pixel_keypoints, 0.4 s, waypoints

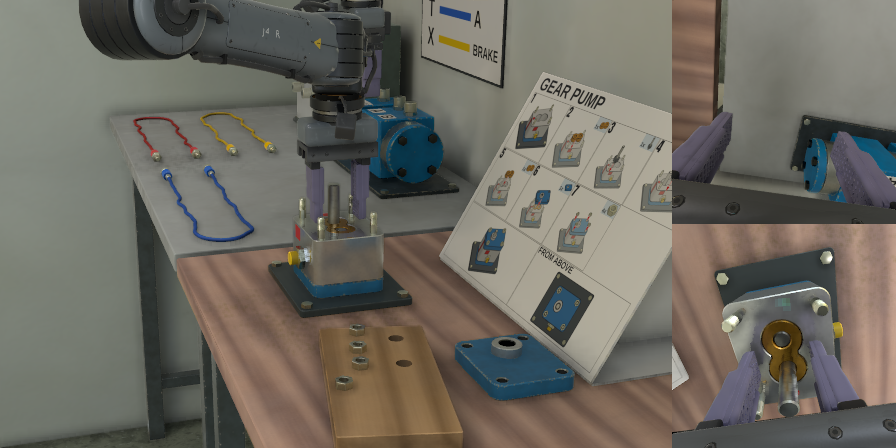R 3 -19 1334, 1 95 31, -96 10 -28, 48. L 39 -226 1634, 0 95 31, -29 -29 91, 94. Base. Camera 500, 0 -95 -31

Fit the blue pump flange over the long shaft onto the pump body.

R503281485527415486478421484 L523177500 B500500500
